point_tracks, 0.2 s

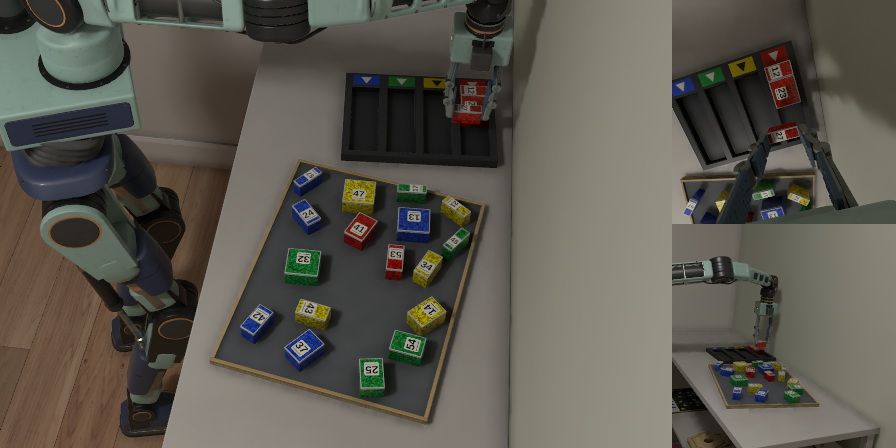R 232 -206 1673, -3 61 79, 100 8 -3, 49. Base. Camera 1288, 2 -62 -79
0: (477.6, 52.9, 1.579)
1: (447.9, 103.3, 1.675)
2: (487.5, 106.3, 1.672)
base: (0.000, 0.000, 0.000)

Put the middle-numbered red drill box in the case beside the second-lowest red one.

0: (486.6, 49.0, 1.597)
1: (458.9, 99.8, 1.692)
2: (494.8, 101.7, 1.691)
